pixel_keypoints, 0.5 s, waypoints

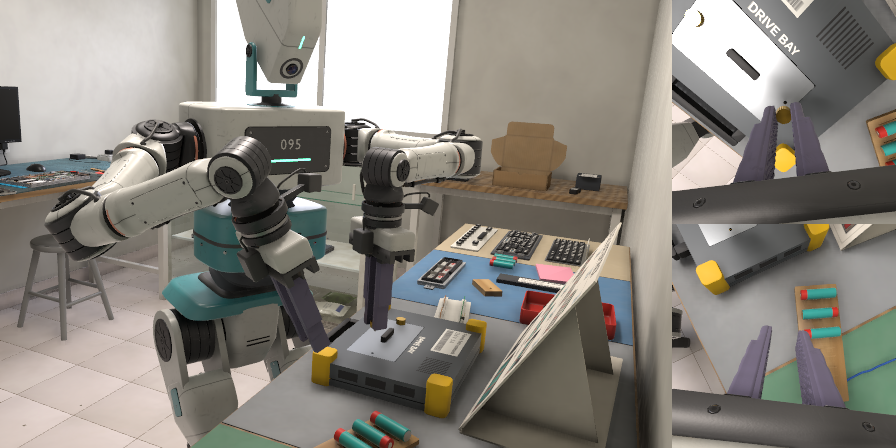R -32 152 828, 32 85 42, 51 23 -83, 28. L 67 161 1023, -5 97 24, 47 23 -85, 16. Base. Camera 492, 5 -97 -23

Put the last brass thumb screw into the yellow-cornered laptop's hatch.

R445557500 L543548501541652507535645494 B500500500
